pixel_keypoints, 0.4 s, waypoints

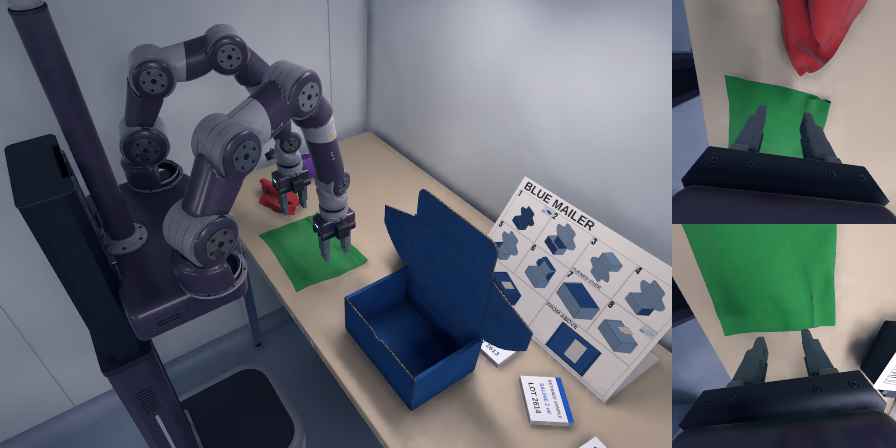R -2 69 1249, 2 76 65, 85 -36 39, 48. L -121 -51 1391, 2 76 66, 85 -35 38, 48. Base. Camera 951, -3 -75 -66

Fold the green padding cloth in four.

R499497520489557519511542519 L454433517468478515446489516 B500500500
